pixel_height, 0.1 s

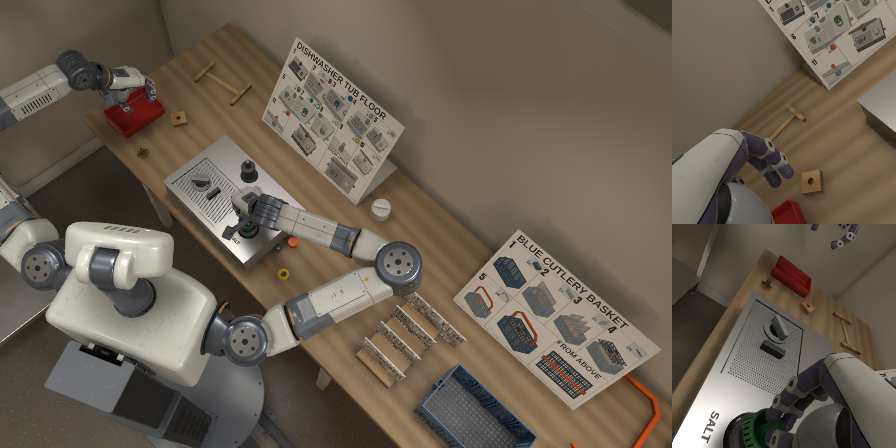R -133 1323 616, 0 100 0, -58 0 82, 3, tips 15 37 125, 24 55 125, 7 55 126, -10 43 56, -22 42 51. L -438 1260 918, 0 100 0, -74 0 -67, 46, tips 15 -16 124, 24 -78 125, 6 -77 125, -10 -40 66, -21 -39 59. Base. Camera 1478, 7 91 41, 100 -8 0

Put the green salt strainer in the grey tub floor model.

R245218143504500500497t500508498i499495498m500495498r500500500l500500500 L138102218500500500499t500500500i500500500m500499500r500500500l500500500 B500500500
